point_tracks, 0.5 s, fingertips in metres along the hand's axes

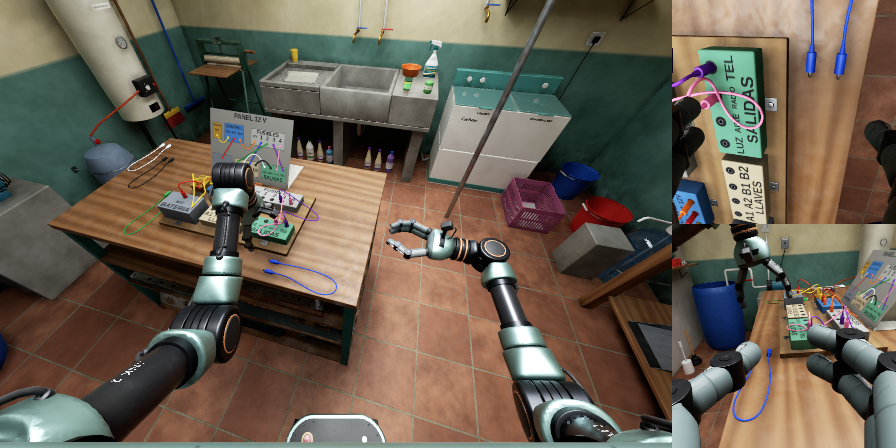R 158 32 665, -95 -21 23, 31 -71 64, 32, tips 0 -25 146, 12 24 147, -12 24 147. L -229 14 751, 0 50 87, -32 82 -47, 115, tips 0 67 146, 12 -65 147, -12 -66 147. Base. Head 0 48. Camera 747, 0 -67 -74
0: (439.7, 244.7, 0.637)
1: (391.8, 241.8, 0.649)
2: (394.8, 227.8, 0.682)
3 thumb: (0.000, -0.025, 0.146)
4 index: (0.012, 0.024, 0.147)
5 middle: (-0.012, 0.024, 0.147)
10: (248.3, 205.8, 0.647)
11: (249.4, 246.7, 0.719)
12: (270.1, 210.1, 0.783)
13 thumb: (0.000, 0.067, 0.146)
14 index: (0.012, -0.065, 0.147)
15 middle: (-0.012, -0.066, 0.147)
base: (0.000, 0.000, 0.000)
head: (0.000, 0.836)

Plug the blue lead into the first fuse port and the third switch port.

0: (439.7, 244.7, 0.637)
1: (391.7, 241.9, 0.648)
2: (394.7, 227.8, 0.682)
3 thumb: (0.000, -0.026, 0.146)
10: (251.5, 239.5, 0.690)
11: (252.5, 275.9, 0.748)
12: (269.0, 249.7, 0.812)
13 thumb: (0.000, 0.054, 0.146)
14 index: (0.012, -0.043, 0.145)
15 middle: (-0.012, -0.044, 0.146)
